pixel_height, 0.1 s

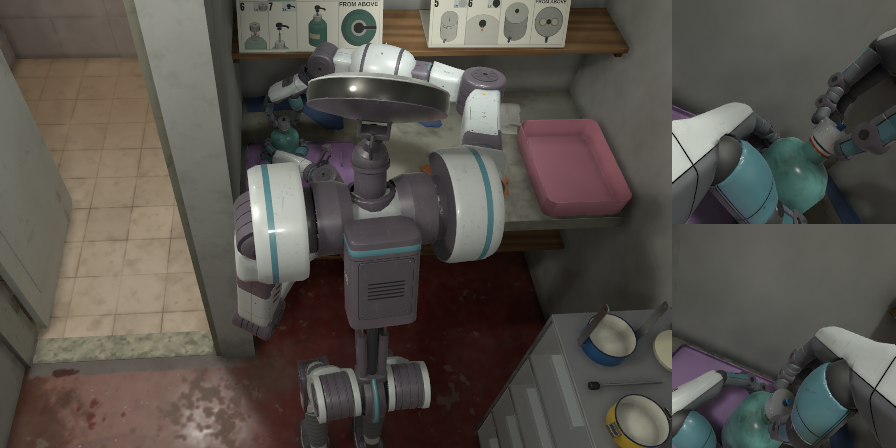R -105 1312 1394, 0 100 0, -99 0 10, 30, tips 22 32 153, 34 83 155, 9 82 154. L -103 1411 1389, -11 31 95, 99 0 11, 82, tips 22 -8 153, 30 -110 155, 6 -112 155. Base. Camera 1480, 3 80 60, 100 -4 0

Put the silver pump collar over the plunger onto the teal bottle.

R283121160500500500485t501515496i499493498m500492497 L285143069500500500485t500484500i500510501m500506500 B500500500
